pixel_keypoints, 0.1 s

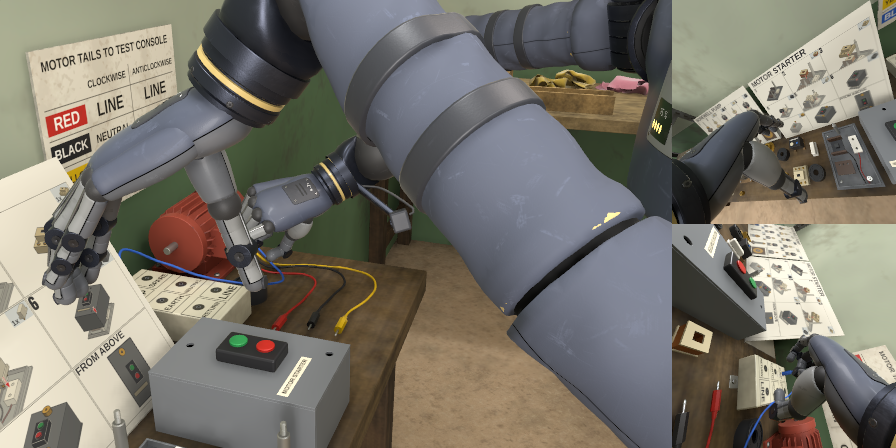R -113 49 872, -56 69 46, -65 -1 -76, 29, tips 16 17 108, 16 77 109, 6 44 74, -10 41 65, -22 39 59. L -115 34 450, 0 92 39, 100 2 -3, 96, tips 15 12 123, 21 -106 124, 4 -106 125, -13 -107 122, -28 -104 102. Base. Camera 1275, 1 -92 -39

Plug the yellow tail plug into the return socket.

R486442510467557497433553504t500498500i500502500m500500500r500500500l500500500 L314312501416573501249569501 B500500500
